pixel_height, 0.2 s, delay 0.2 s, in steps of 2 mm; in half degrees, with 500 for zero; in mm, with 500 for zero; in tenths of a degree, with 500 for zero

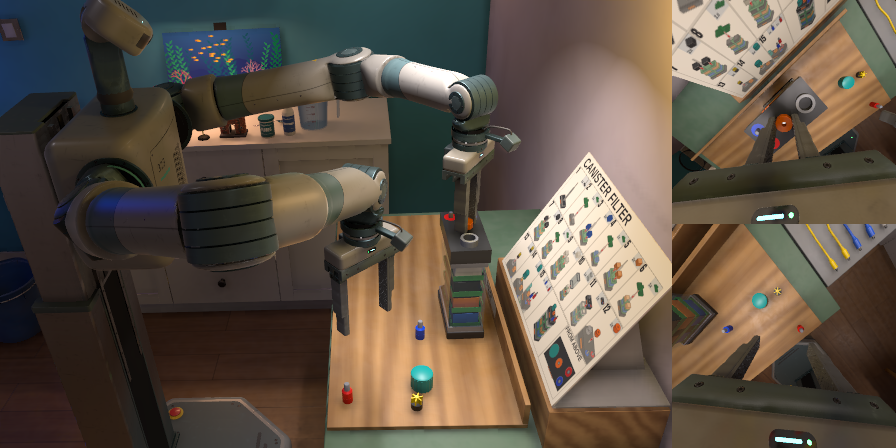R 12 729 880, 0 100 0, -78 0 -62, 88. L 223 664 1075, 1 100 0, -58 0 -81, 29. Base. Camera 1720, -3 52 85, 100 5 0

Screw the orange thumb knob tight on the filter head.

R364314495 L464220528500456500508 B500500500
